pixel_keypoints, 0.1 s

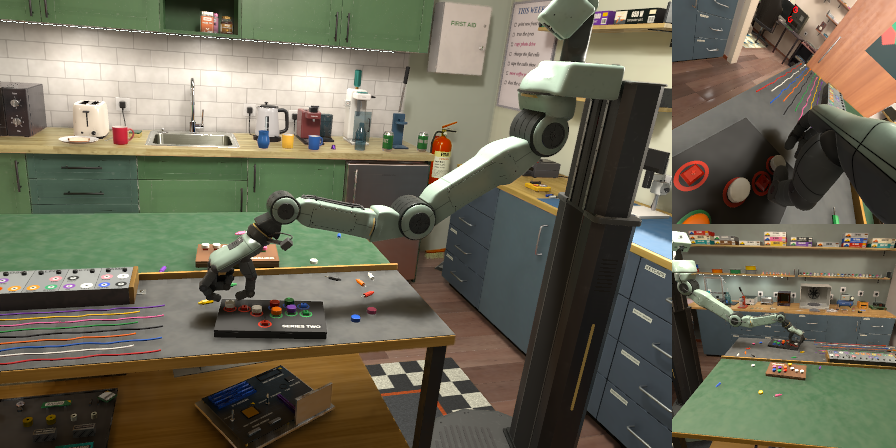R -261 184 1254, -11 95 31, -93 1 -36, 18, tips 22 30 129, 23 82 130, 7 52 89, -14 48 79. Base. Camera 630, 7 -95 -31

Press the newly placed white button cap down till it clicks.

R387546495391615493378615495t501500500i500500500m500500500r500500500
